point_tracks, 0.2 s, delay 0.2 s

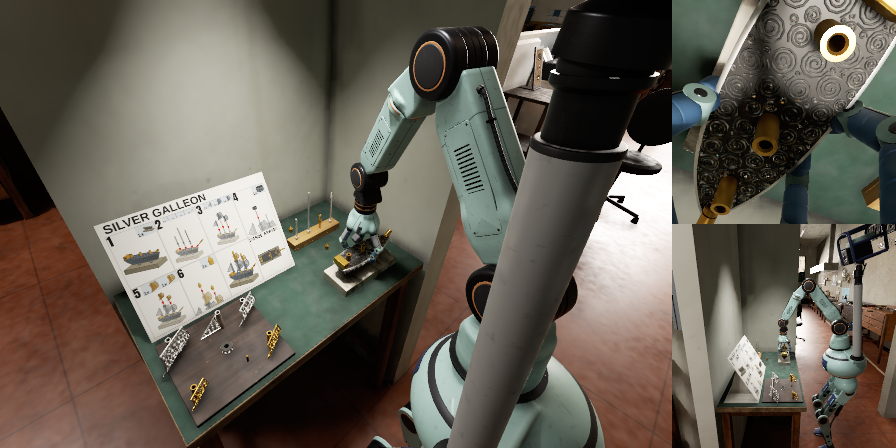R 72 79 966, -4 80 60, -67 -46 57, 51, tips 0 -48 146, 16 21 143, -15 22 143. Base. Camera 705, 5 -80 -60
0: (363.0, 216.8, 0.894)
1: (367.9, 255.8, 0.945)
2: (350.8, 243.6, 0.986)
3: (0.000, -0.048, 0.146)
4: (0.016, 0.021, 0.143)
5: (-0.015, 0.022, 0.143)
base: (0.000, 0.000, 0.000)

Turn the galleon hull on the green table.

0: (363.9, 203.5, 0.868)
1: (365.7, 242.5, 0.925)
2: (354.4, 234.2, 0.954)
3: (0.000, -0.015, 0.137)
4: (0.002, 0.001, 0.131)
5: (-0.001, 0.000, 0.131)
